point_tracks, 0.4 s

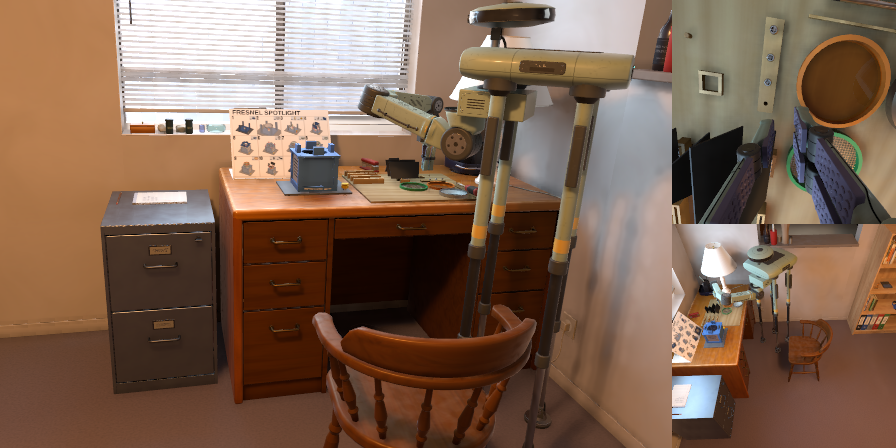R 368 -240 2419, -5 95 30, 38 30 -87, 19. Base. Camera 576, 5 -95 -31
0: (427.8, 135.2, 2.383)
1: (422.6, 163.5, 2.436)
2: (427.5, 165.4, 2.402)
base: (0.000, 0.000, 0.000)

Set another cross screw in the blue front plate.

0: (431.0, 141.5, 2.420)
1: (425.6, 169.2, 2.473)
2: (430.8, 171.2, 2.440)
